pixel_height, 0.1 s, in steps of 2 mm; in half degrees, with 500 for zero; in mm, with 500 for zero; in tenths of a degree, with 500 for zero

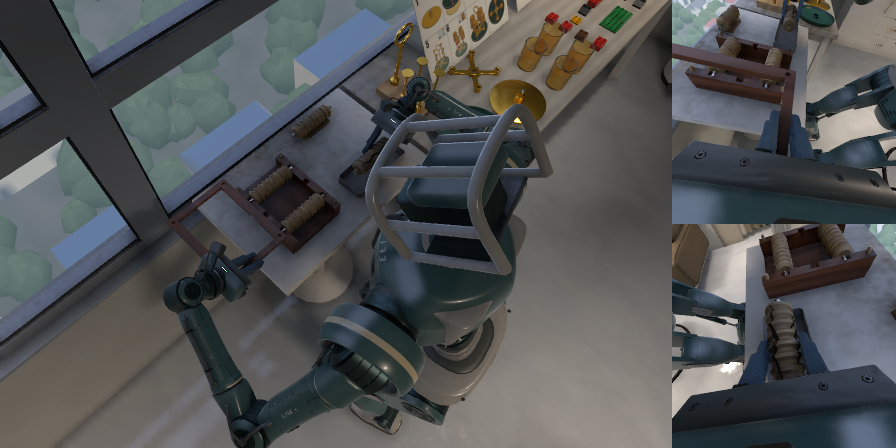R 143 1137 799, -52 64 -56, -73 0 68, 41. L -149 1089 462, 57 56 60, 72 1 -70, 16. Base. Camera 1977, 3 89 46, 100 -4 0

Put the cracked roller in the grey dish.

R373154417500500500490 L253260444500500500484 B500500500
